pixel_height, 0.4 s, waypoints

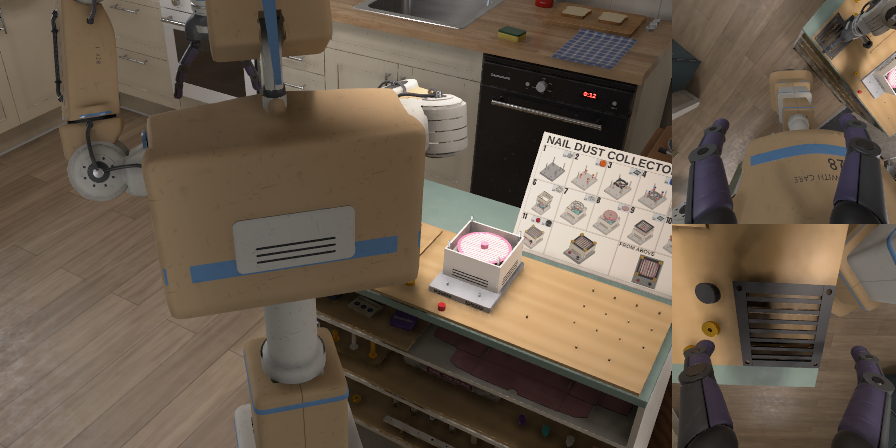R -26 1071 1545, 0 100 0, -55 0 -83, 126, tips 0 -87 139, 0 86 140. L -236 589 1330, 0 100 0, 97 0 22, 126, tips 0 75 146, 0 -74 147. Base. Camera 1148, -1 56 83, 100 2 0

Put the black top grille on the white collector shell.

R333245025t500500500i500500500 L216086559 B500500500
